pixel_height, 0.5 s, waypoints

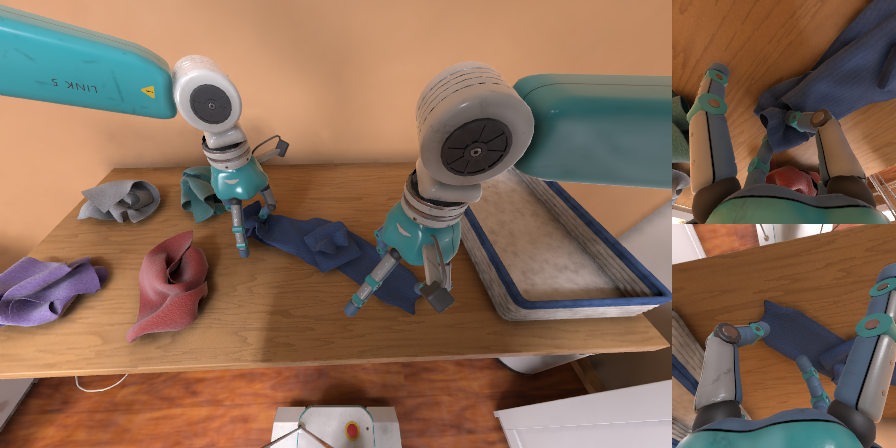R 95 298 178, 0 100 1, -62 -1 79, 46, tips 0 -30 123, 98 0 107, 0 30 123, -98 0 107. L -150 322 304, 1 100 0, 100 -1 1, 2, tips 0 10 122, 75 0 122, 0 -6 123, -75 0 122. Base. Head 0 48. Camera 354, 0 74 67, 100 0 0

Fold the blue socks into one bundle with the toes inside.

R405275051500499500500t500500500i500500500m500500500r500500500 L253217032500500500498t500469473i500500500m500541450r499500500 B500500500 E500500
